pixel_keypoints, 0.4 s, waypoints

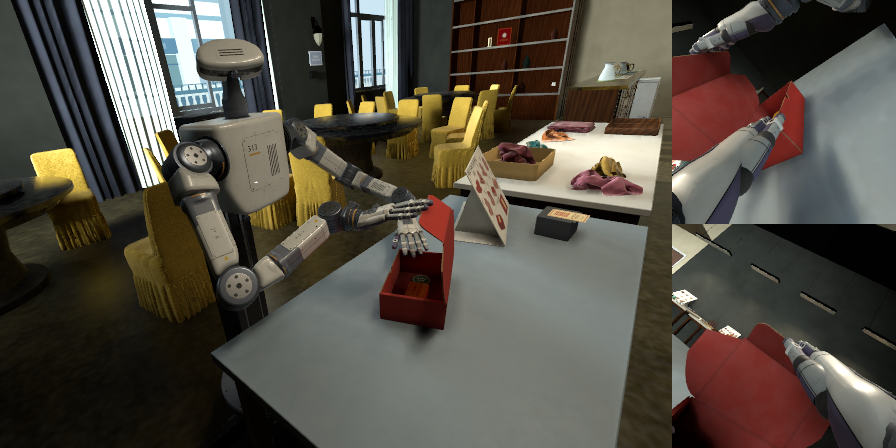R 198 26 912, 78 62 -4, 51 -67 -53, 30, tips 55 104 75, 27 144 97, 4 153 102, -18 145 98, -40 121 87. L 234 111 1136, 7 100 5, 8 -5 100, 30, tips 56 -104 75, 27 -144 96, 4 -153 102, -18 -147 95, -40 -123 85. Base. Camera 597, -8 -91 -40

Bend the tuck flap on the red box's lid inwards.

R541490512570538510581520510t500500500i500499501m500500500r501499499l499502497 L566496500568547497569551505t500499500i500501501m500500500r500503503l500501500 B500500500
